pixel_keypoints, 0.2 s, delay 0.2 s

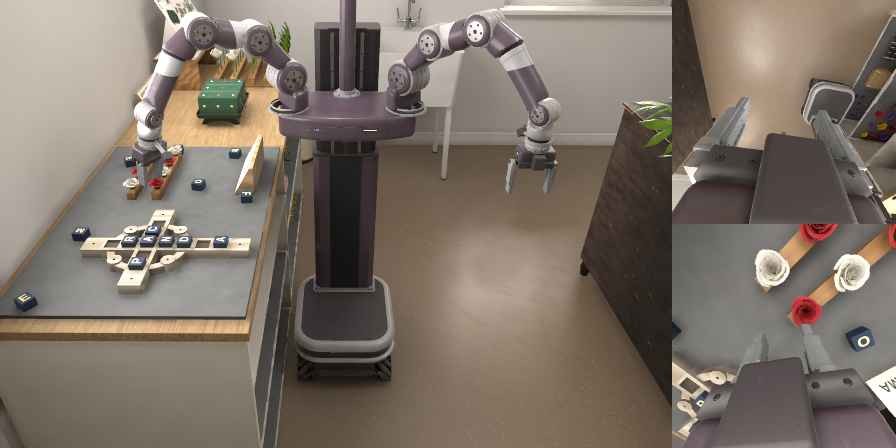R -574 -144 1728, -19 75 63, 52 -47 71, 50. L 537 -100 1563, 0 84 55, -100 -1 0, 94. Base. Camera 932, 0 -84 -55

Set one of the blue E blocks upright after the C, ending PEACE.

R302362546295413549314403544 L698387500 B500500500
